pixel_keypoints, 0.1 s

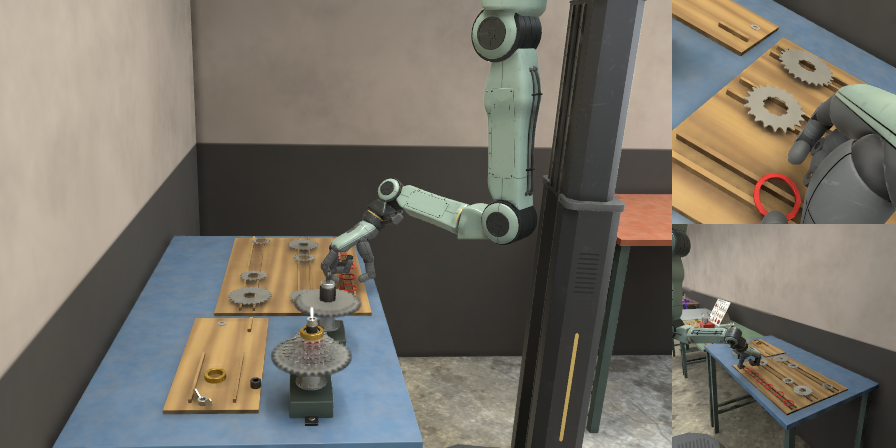R 33 154 1661, 0 100 8, -99 1 -14, 31, tips 21 21 131, 21 91 132, 8 52 90, -13 48 80. Base. Camera 678, 2 -95 -30

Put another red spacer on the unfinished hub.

R511525502522592503500593502t500500500i500500500m500500500r500500500
